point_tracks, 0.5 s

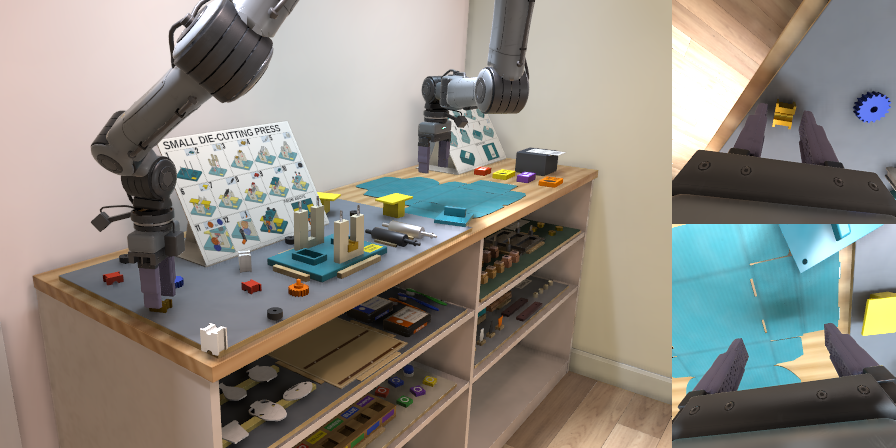R 272 -162 1699, 0 96 29, -63 22 -74, 94. L -303 122 1051, 0 96 30, 20 -29 94, 41. Base. Camera 1307, 0 -96 -30
0: (434.8, 121.3, 1.664)
1: (442.8, 161.6, 1.741)
2: (421.8, 167.9, 1.657)
10: (153.1, 227.3, 1.015)
11: (167.1, 286.9, 1.079)
12: (150.4, 300.9, 1.022)
base: (0.000, 0.000, 0.000)

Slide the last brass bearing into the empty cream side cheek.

0: (434.9, 121.3, 1.664)
1: (442.9, 161.6, 1.741)
2: (421.8, 167.9, 1.657)
10: (153.6, 231.8, 1.017)
11: (162.2, 295.6, 1.063)
12: (156.6, 300.4, 1.043)
